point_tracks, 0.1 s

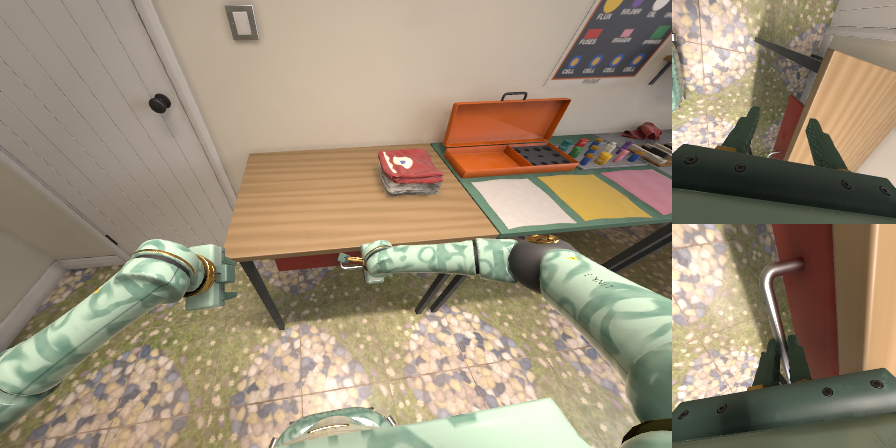R 97 139 739, -5 26 96, -10 -96 26, 12. L -240 125 509, 1 28 96, -14 -95 28, 59. Base. Head -8 48. Camera 1346, 0 -67 -74
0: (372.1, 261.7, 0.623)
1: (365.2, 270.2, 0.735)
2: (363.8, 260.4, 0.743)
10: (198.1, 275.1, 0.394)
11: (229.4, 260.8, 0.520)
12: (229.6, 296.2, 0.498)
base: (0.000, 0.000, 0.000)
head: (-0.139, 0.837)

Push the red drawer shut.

0: (372.1, 261.8, 0.624)
1: (365.5, 272.5, 0.733)
2: (363.5, 258.2, 0.746)
10: (198.0, 274.9, 0.394)
11: (229.4, 260.8, 0.520)
12: (229.6, 296.1, 0.498)
